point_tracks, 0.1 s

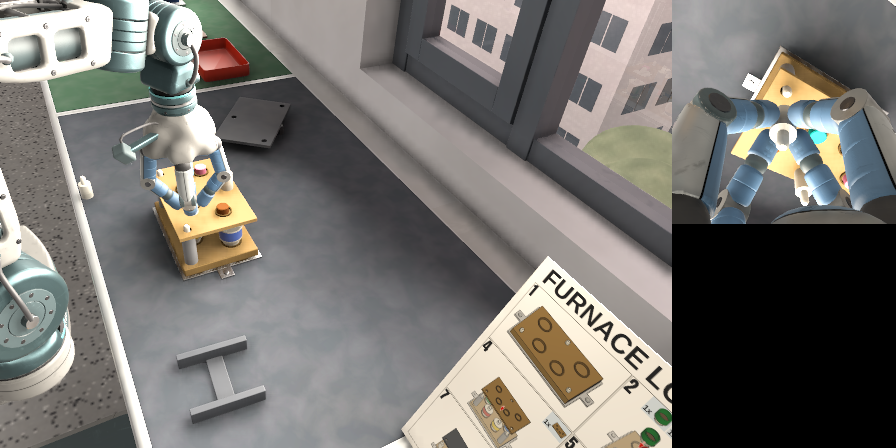R -226 -39 832, -5 75 66, -24 -65 72, 16, tips 0 -18 156, 18 0 156, 0 17 156, -18 0 156. Base. Camera 667, 6 -76 -64
0: (177.9, 130.0, 0.753)
1: (189.1, 204.8, 0.819)
2: (188.1, 190.3, 0.845)
3: (0.000, -0.018, 0.156)
4: (0.018, 0.000, 0.156)
5: (0.000, 0.017, 0.156)
6: (-0.018, 0.000, 0.156)
base: (0.000, 0.000, 0.000)

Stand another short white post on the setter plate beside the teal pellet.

0: (168.9, 139.7, 0.750)
1: (183.3, 210.0, 0.823)
2: (182.8, 201.1, 0.838)
3: (0.000, -0.008, 0.152)
4: (0.002, 0.000, 0.149)
5: (0.000, 0.000, 0.148)
6: (-0.002, 0.000, 0.149)
